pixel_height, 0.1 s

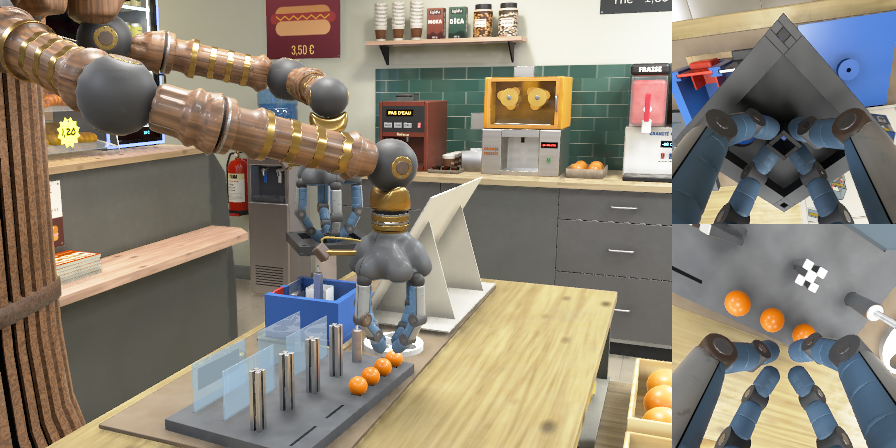R 83 399 1140, -1 100 1, 73 0 68, 20, tips 0 -20 179, 20 0 179, 0 20 179, -20 0 179. L -15 298 1506, 0 100 0, -24 0 97, 20, tips 0 19 177, 20 0 177, 0 -20 177, -20 0 177. Base. Camera 493, 0 18 98, 100 1 0

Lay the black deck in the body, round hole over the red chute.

R388343086500499500499t500500500i501500500m500500500r500501500 L323236197499534501486t500483490i476500485m500525485r524500485 B500500500
